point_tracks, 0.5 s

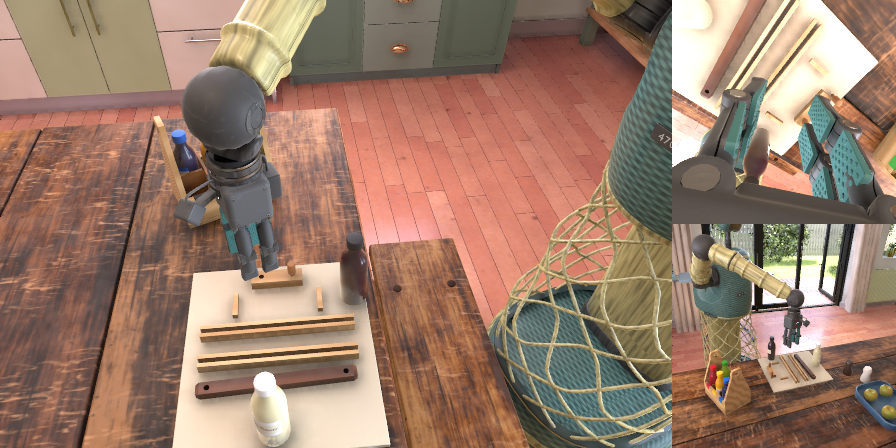R -117 37 719, 1 69 72, -46 -64 62, 43. Camera 741, 0 -70 -71
0: (238.2, 184.9, 0.633)
1: (259.2, 265.3, 0.700)
2: (242.7, 234.8, 0.739)

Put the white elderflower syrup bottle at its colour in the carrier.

0: (244.5, 263.9, 0.553)
1: (266.6, 346.8, 0.619)
2: (247.6, 307.8, 0.658)
